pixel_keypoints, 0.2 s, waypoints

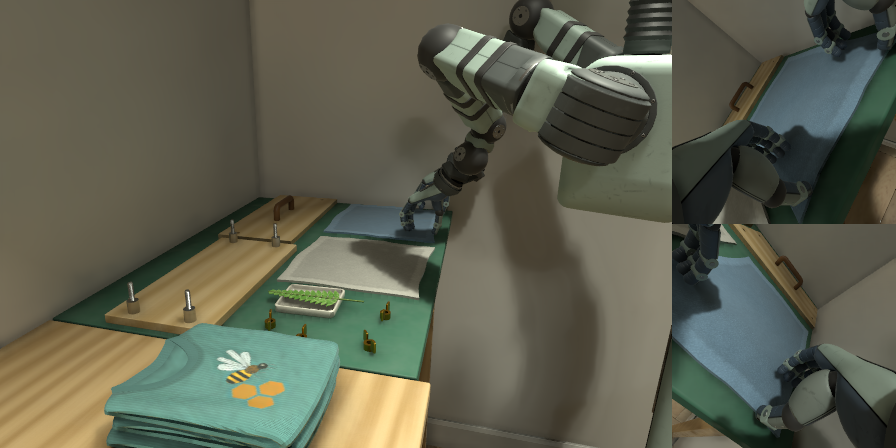R 252 -46 1269, -3 94 33, -93 -15 34, 44, tips 13 11 104, 18 67 105, 4 67 105, -10 68 102. L 200 8 1119, -2 94 33, 84 19 -50, 44, tips 13 -11 104, 18 -67 105, 4 -67 105, -10 -68 102. Base. Camera 378, -1 -95 -31

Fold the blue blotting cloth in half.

R599407501609477500581471502t500499500i500500500m500500500r500500500 L589430501t500500500i500500500m500501500r500500500
